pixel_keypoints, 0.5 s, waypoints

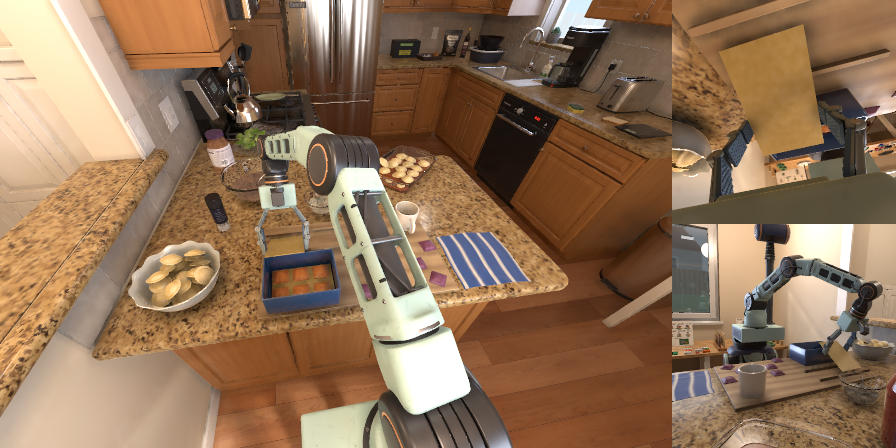R -148 67 744, 8 97 23, 98 -11 13, 107. Base. Camera 1553, 0 -73 -68

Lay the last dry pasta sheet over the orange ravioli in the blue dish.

R440436413423506419466500415 B500500500
